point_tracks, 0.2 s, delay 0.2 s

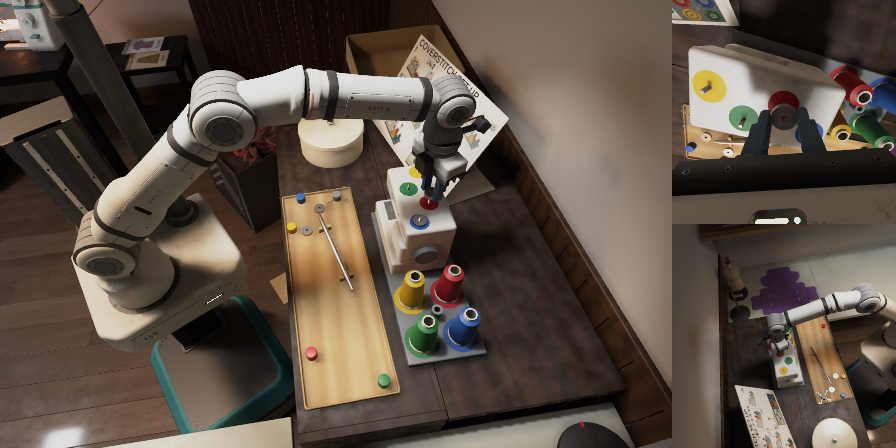R 204 -72 868, 5 60 80, 48 69 -55, 29. Base. Camera 1762, -5 -60 -80
0: (439.6, 146.8, 0.772)
1: (424.2, 181.9, 0.881)
2: (438.0, 196.6, 0.855)
base: (0.000, 0.000, 0.000)

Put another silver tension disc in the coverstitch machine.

0: (439.1, 149.2, 0.777)
1: (424.7, 184.6, 0.884)
2: (436.8, 197.5, 0.861)
